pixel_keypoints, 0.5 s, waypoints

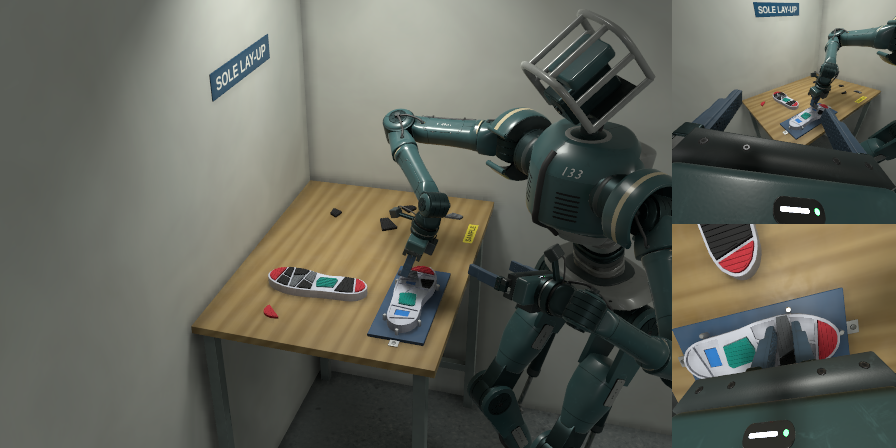R 183 116 2066, -27 78 57, 33 -48 81, 22. L 310 87 1549, -59 -31 74, 79 -2 62, 110. Base. Camera 1179, -4 -87 -49

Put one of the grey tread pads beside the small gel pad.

R585514499568573501572562498 L706600500 B500500500
